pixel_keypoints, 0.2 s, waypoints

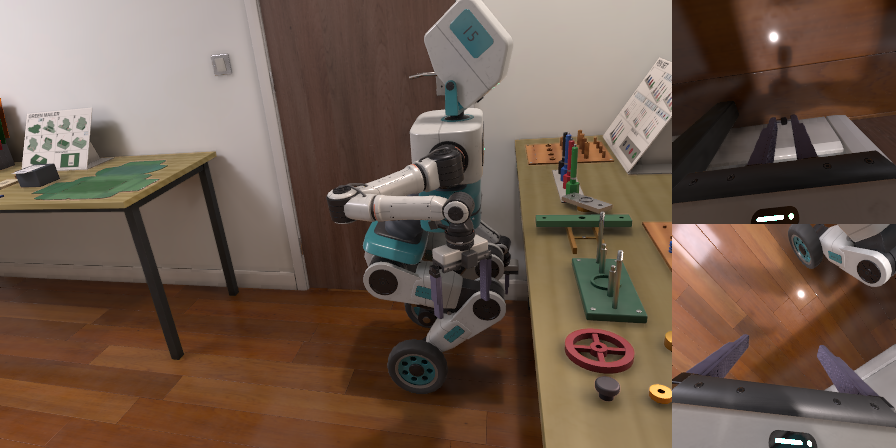R 316 199 1217, 13 91 39, 91 -27 32, 128. L 728 292 2139, 19 80 57, -95 0 31, 26. Base. Camera 1264, -13 -91 -39

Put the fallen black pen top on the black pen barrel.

L664565498661595496666596500 B500500500
